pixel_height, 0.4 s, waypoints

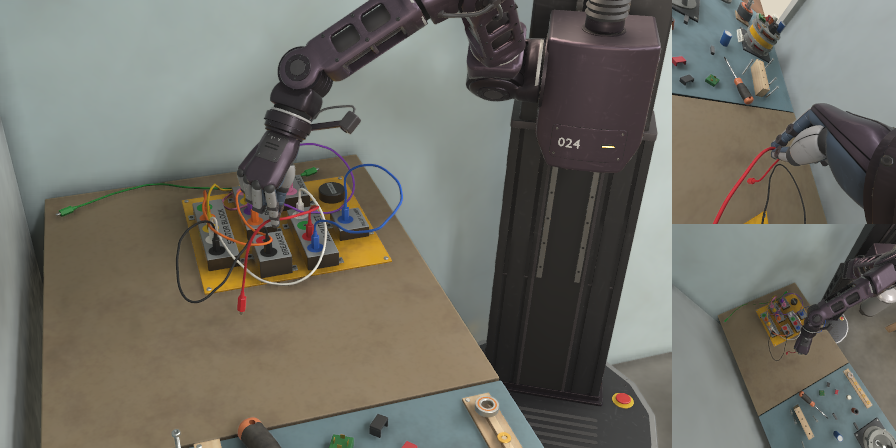R -95 625 976, -9 100 3, -47 -2 -88, 0, tips 14 34 105, 20 41 105, 5 37 53, -8 36 47, -18 35 43. Base. Camera 829, -1 55 84, 100 1 0

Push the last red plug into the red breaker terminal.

R340294075500502500500t500514495i496488495m500500500r500500500l501499500
